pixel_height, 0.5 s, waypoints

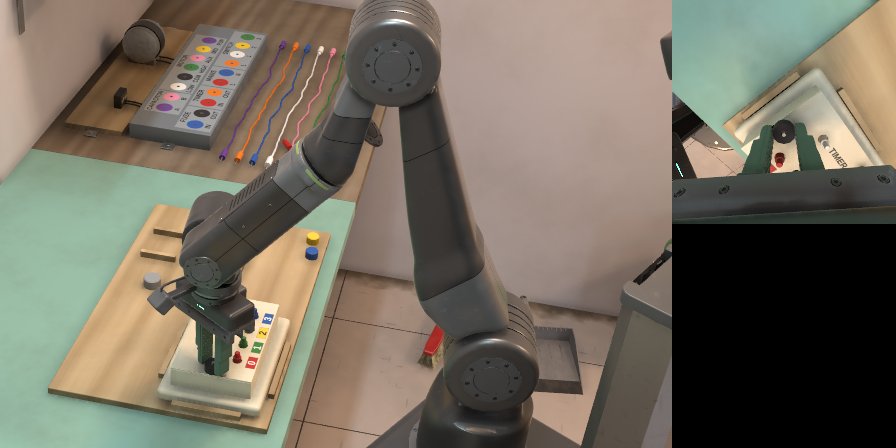R -86 1024 1161, 1 100 0, -73 1 68, 24. Base. Camera 1107, 5 56 83, 100 -8 0

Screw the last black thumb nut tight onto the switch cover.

R212352095500501500511 B500500500
